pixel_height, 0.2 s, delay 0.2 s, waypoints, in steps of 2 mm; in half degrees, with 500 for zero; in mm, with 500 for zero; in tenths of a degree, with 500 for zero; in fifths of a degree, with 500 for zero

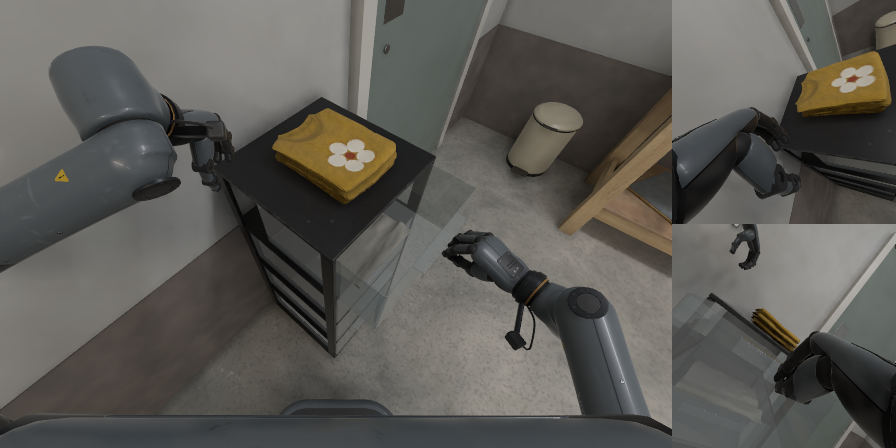R 241 559 314, -39 74 54, -45 -67 59, 0, tips 16 42 123, 24 53 125, 6 51 124, -13 52 121. L -195 363 367, 1 100 0, 0 0 -100, 47, tips 17 -15 124, 26 -78 124, 6 -79 125, -15 -78 121. Base. Head 0 55. Camera 1404, 0 82 57, 100 0 0

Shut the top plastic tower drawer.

R446251423500500500500t501505499i500498499r499501500 L218168521500499500499t500500500i500500500m500500500r500500500 B500500500 E501500
